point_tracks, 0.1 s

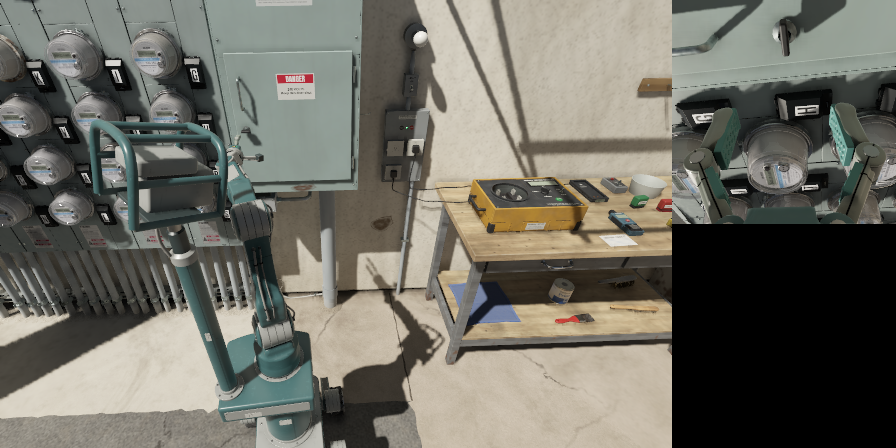R -373 -305 1364, -4 -58 81, -5 81 58, 56. Base. Camera 995, -1 -81 -58
0: (232.4, 157.4, 1.266)
1: (237.5, 134.7, 1.342)
2: (239.7, 153.2, 1.386)
base: (0.000, 0.000, 0.000)

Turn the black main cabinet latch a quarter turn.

done
